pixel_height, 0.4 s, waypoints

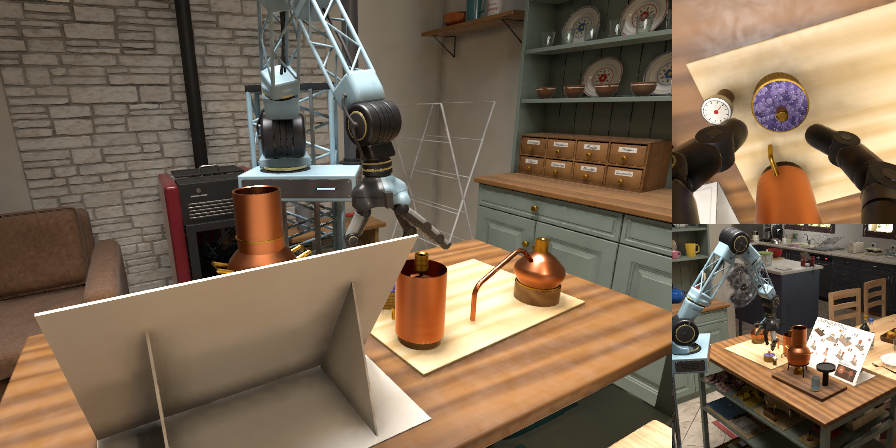R 95 317 827, 9 100 1, 97 -9 21, 50, tips 0 -44 176, 30 125 157, 0 29 178, -30 125 157. Camera 436, -1 28 96, 100 3 0

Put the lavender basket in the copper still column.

R384254119501501500482t500509499i500499501m500493499r500499501
